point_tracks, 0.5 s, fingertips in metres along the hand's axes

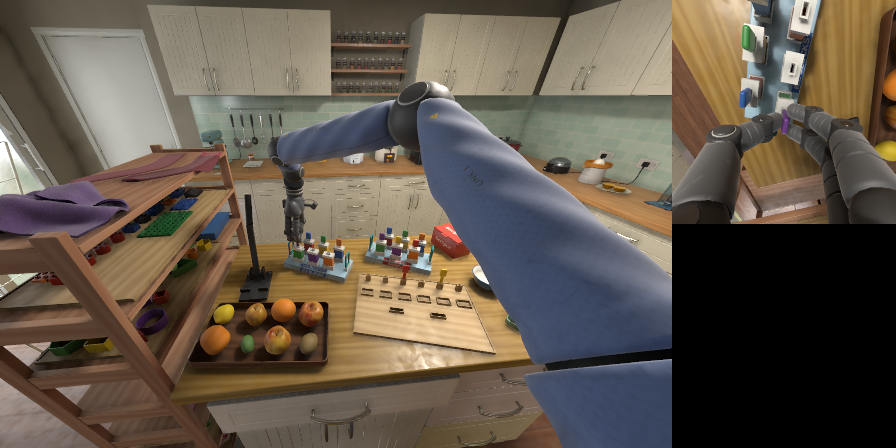R -154 50 901, -2 89 46, -24 45 -86, 2, tips 0 -12 176, 15 13 178, -15 13 178. Base. Head -5 30. Camera 641, 0 -87 -50
0: (294.7, 208.2, 0.845)
1: (297.7, 234.1, 0.911)
2: (295.6, 236.9, 0.892)
3 thumb: (0.000, -0.012, 0.176)
4 index: (0.015, 0.013, 0.178)
5 middle: (-0.015, 0.013, 0.178)
base: (0.000, 0.000, 0.000)
head: (-0.090, 0.515)

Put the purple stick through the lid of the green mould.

0: (295.0, 211.9, 0.852)
1: (297.8, 237.5, 0.917)
2: (295.9, 240.0, 0.899)
3 thumb: (0.000, -0.003, 0.172)
4 index: (0.015, 0.006, 0.175)
5 middle: (-0.015, 0.006, 0.175)
head: (-0.088, 0.515)
